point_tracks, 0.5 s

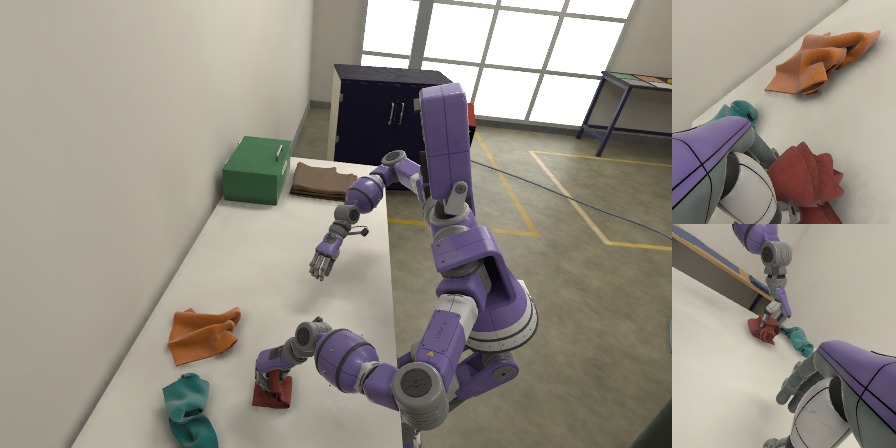R -40 169 1407, -25 94 25, -41 13 -90, 36, tips 15 21 124, 21 72 125, 4 72 125, -13 72 122. L -163 406 1105, -6 84 54, 99 10 -6, 8, tips 14 -31 125, 22 -54 126, 2 -54 125, -13 -49 122. Base. Camera 991, 9 -83 -54
0: (331.8, 240.2, 1.377)
1: (326.6, 271.6, 1.432)
2: (319.3, 275.6, 1.382)
3: (0.015, 0.021, 0.124)
4: (0.021, 0.072, 0.125)
5: (0.004, 0.072, 0.125)
6: (-0.013, 0.072, 0.122)
10: (271.4, 347.0, 1.040)
11: (277.8, 378.8, 1.104)
12: (267.3, 377.5, 1.106)
13: (0.014, -0.031, 0.125)
14: (0.022, -0.054, 0.126)
15: (0.002, -0.054, 0.125)
16: (-0.013, -0.049, 0.122)
base: (0.000, 0.000, 0.000)

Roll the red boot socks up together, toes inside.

0: (331.8, 240.2, 1.377)
1: (326.6, 271.6, 1.432)
2: (319.2, 275.6, 1.381)
4: (0.020, 0.073, 0.126)
10: (260.0, 343.7, 1.036)
11: (277.5, 375.5, 1.095)
12: (270.3, 375.9, 1.099)
13: (0.019, -0.071, 0.106)
14: (0.019, -0.031, 0.115)
15: (0.005, -0.041, 0.119)
16: (-0.012, -0.047, 0.121)
